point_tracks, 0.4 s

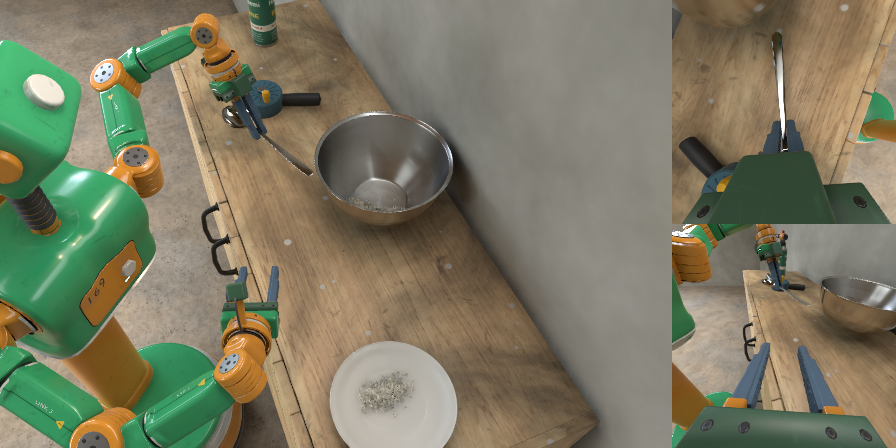R -128 83 920, -2 -50 86, 100 -2 1, 40. L -165 -197 1174, 35 72 60, -68 63 -37, 8. Camera 878, 0 -60 -80
0: (249.6, 320.6, 0.816)
1: (239.9, 273.5, 0.920)
2: (276.2, 272.9, 0.920)
10: (231.1, 80.6, 1.103)
11: (252.4, 134.0, 1.169)
12: (262.1, 126.5, 1.179)

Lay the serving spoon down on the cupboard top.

0: (249.5, 320.4, 0.816)
1: (239.9, 273.3, 0.920)
2: (276.1, 272.7, 0.920)
10: (240.4, 80.4, 1.112)
11: (266.9, 128.2, 1.187)
12: (271.4, 121.8, 1.196)
